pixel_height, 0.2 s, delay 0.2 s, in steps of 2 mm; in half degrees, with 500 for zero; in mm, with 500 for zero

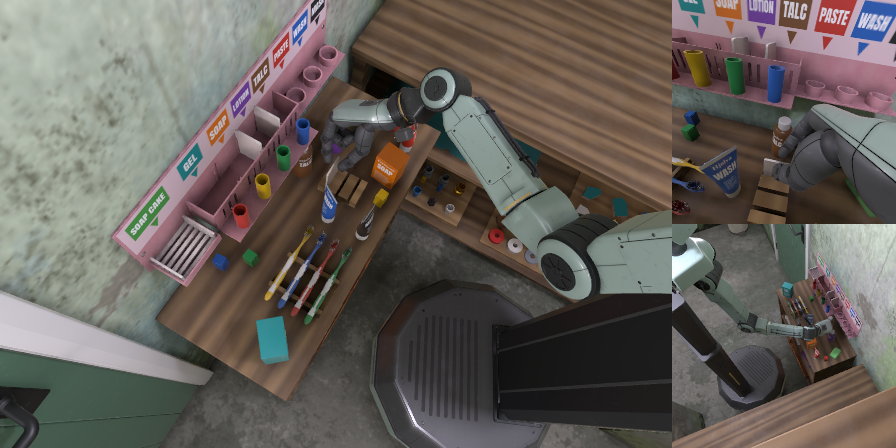R 61 822 464, -26 89 -37, -81 0 58, 3, tips 19 40 148, 21 72 150, 8 52 89, -13 48 79. Camera 1654, 7 93 37, 100 -7 0

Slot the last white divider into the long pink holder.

R335163409501500500497t500503500i500496500m500500499r500501500
